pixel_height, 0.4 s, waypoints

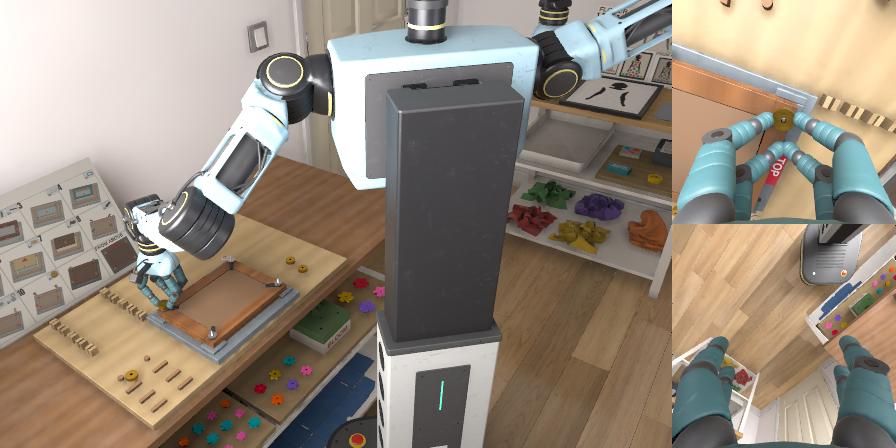R 462 479 1300, 0 100 0, -99 0 -14, 112, tips 19 -66 131, 19 66 131, -19 66 131, -19 -66 131. L -410 828 986, 0 100 0, -96 0 29, 17, tips 19 16 130, 19 -17 130, -19 -5 131, -19 4 131. Base. Camera 904, -2 55 83, 100 4 0

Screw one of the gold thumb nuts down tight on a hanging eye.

R542081425t500500500i500500500m500500500r500500500 L167296076500507500486t500494498i500511496m500512494r500488493 B500500500
